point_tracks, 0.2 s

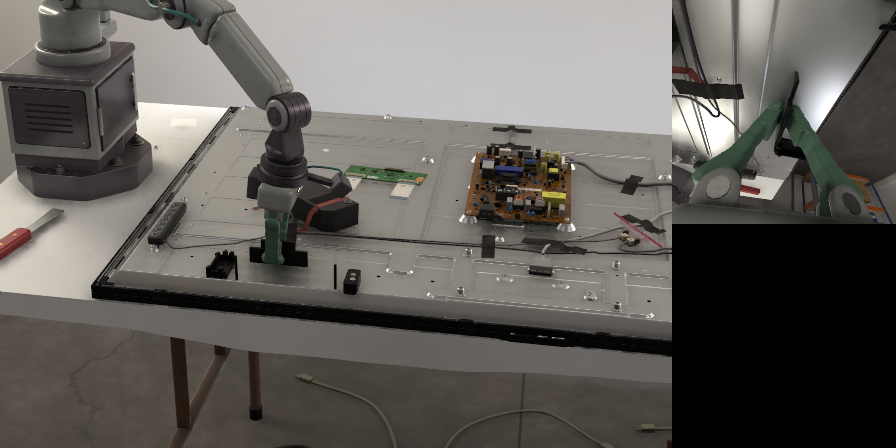R -87 40 1594, -11 87 49, -19 46 -87, 3. Camera 809, 0 -89 -45
0: (281.3, 176.2, 1.535)
1: (275.8, 247.1, 1.604)
2: (271.8, 255.0, 1.584)

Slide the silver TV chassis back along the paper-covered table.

0: (282.1, 175.3, 1.527)
1: (277.6, 248.5, 1.592)
2: (274.2, 255.0, 1.574)
